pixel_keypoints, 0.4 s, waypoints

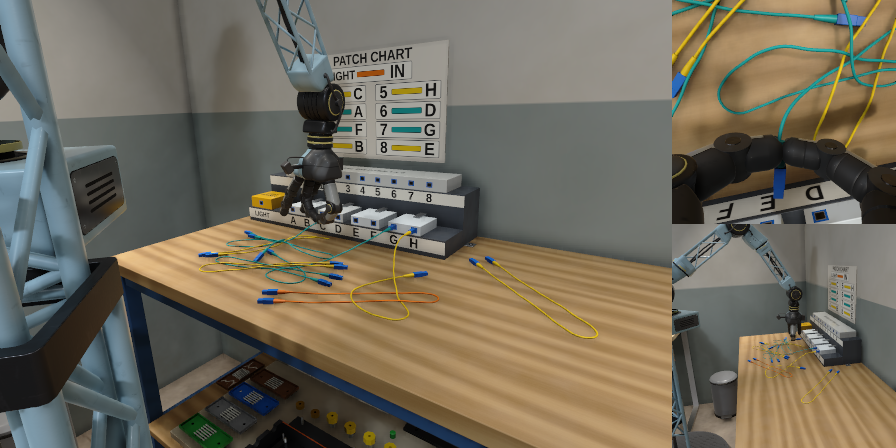R -43 -7 1008, -3 96 29, -60 -25 76, 0, tips 0 -13 158, 30 112 167, 0 8 160, -30 112 167. Base. Camera 347, -4 -96 -28

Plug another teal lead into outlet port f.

R517426469518505461508501463t500509494i500496503m500485491r500497502 B500500500
